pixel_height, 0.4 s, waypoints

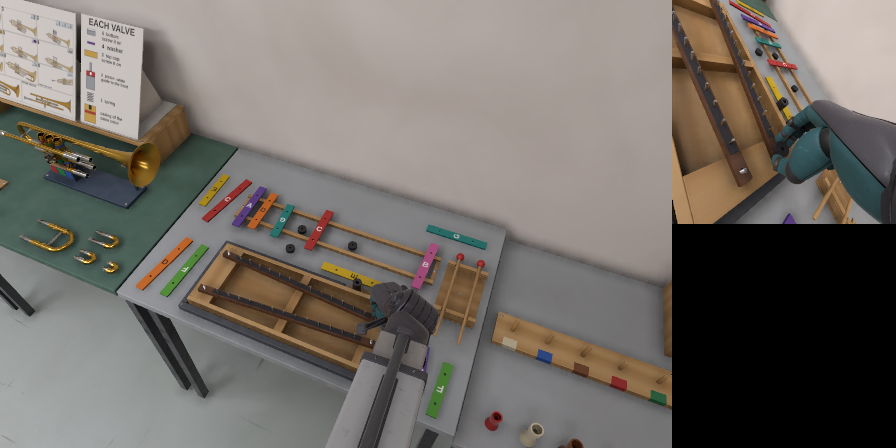R 103 934 518, 0 100 -1, -18 1 98, 17, tips 14 32 122, 23 63 122, 6 64 123, -8 28 66, -17 31 57. Base. Camera 1000, 0 76 65, 100 -1 0

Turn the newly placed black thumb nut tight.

R378316066501578499485t504513496i499494499m500490496r500501497l501500501 B500500500
